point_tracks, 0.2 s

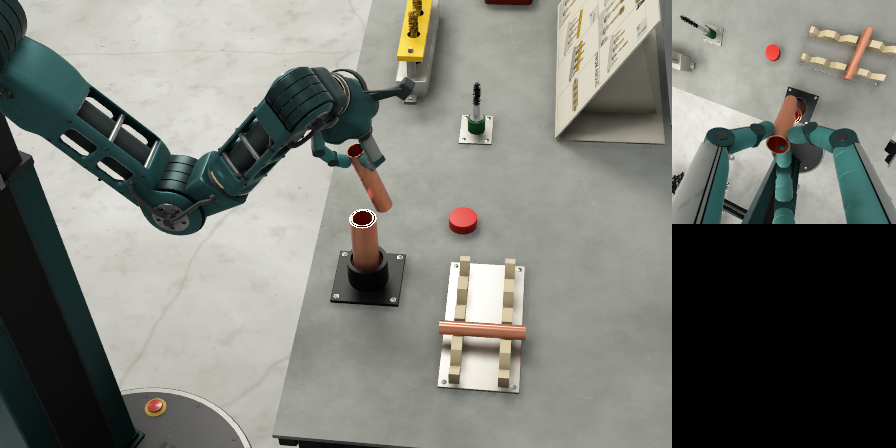R 34 -99 1547, 23 49 84, -34 85 -40, 21, tips 0 -22 152, 11 7 146, -18 11 152. Base. Camera 1308, -8 -70 -71
0: (339.4, 105.4, 1.446)
1: (363.3, 142.6, 1.555)
2: (353.8, 166.0, 1.539)
3: (0.000, -0.022, 0.152)
4: (0.011, 0.007, 0.146)
5: (-0.018, 0.011, 0.152)
base: (0.000, 0.000, 0.000)

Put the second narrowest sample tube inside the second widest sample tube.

0: (322.8, 110.2, 1.443)
1: (346.1, 147.3, 1.552)
2: (338.5, 162.4, 1.543)
3: (0.000, -0.004, 0.144)
4: (0.008, 0.005, 0.143)
5: (0.003, -0.005, 0.139)
